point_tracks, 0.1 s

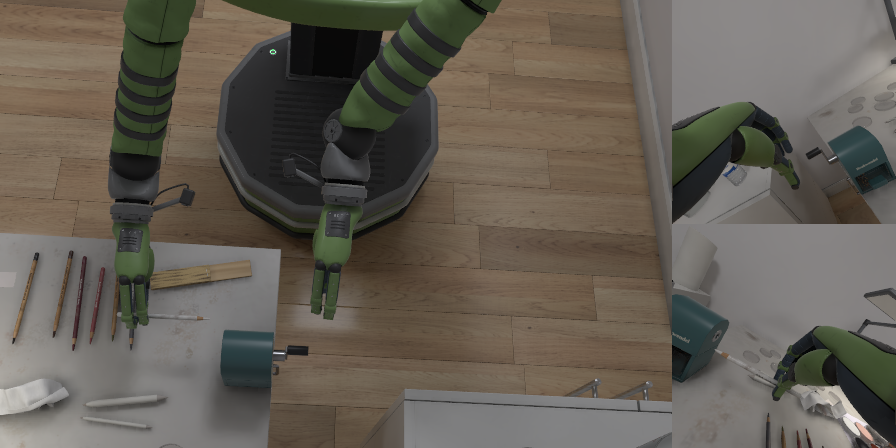R -316 144 1194, -7 83 55, 1 55 -83, 5, tips 15 33 146, 23 53 144, 6 54 144. L -19 109 1123, -9 76 64, 2 -64 77, 32, tips 15 -17 147, 23 -64 144, 6 -64 144. Camera 2015, 7 -40 -91
0: (134.7, 251.6, 1.128)
1: (142.0, 306.5, 1.204)
2: (138.8, 316.5, 1.184)
3: (0.015, 0.033, 0.146)
4: (0.023, 0.053, 0.144)
5: (0.006, 0.054, 0.144)
10: (329.5, 235.3, 1.046)
11: (323.4, 282.5, 1.143)
12: (322.1, 306.8, 1.103)
13: (0.015, -0.017, 0.147)
14: (0.023, -0.064, 0.144)
15: (0.006, -0.064, 0.144)

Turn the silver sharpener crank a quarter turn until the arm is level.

0: (133.2, 276.8, 1.119)
1: (139.7, 333.3, 1.190)
2: (136.9, 341.5, 1.173)
3: (0.016, 0.040, 0.146)
4: (0.022, 0.049, 0.142)
5: (0.006, 0.050, 0.142)
10: (309.5, 253.4, 1.035)
11: (305.6, 300.0, 1.132)
12: (304.5, 325.2, 1.091)
